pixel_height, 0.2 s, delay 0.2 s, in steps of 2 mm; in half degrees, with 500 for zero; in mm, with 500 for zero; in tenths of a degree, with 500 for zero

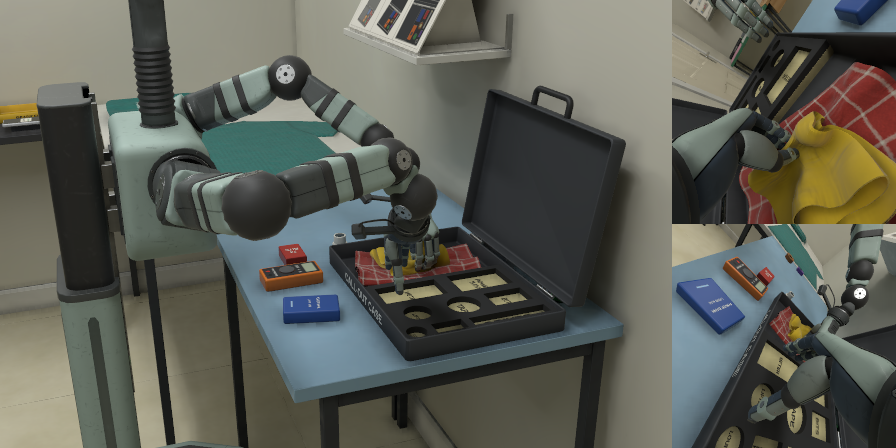R 86 585 1233, -1 100 0, -7 0 100, 81, tips 12 -11 103, 17 87 105, 4 89 105, -10 90 102. L 145 661 1444, 4 100 0, -32 1 95, 2, tips 13 -32 104, 18 -47 106, 3 -46 105, -11 -43 103. Base. Camera 1484, -1 37 93, 100 2 0

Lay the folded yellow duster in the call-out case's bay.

R395275449t500500500i500501499m500500500r500500500 L418266409500500500498t502483493i499513495m500505498r500502499 B500500500
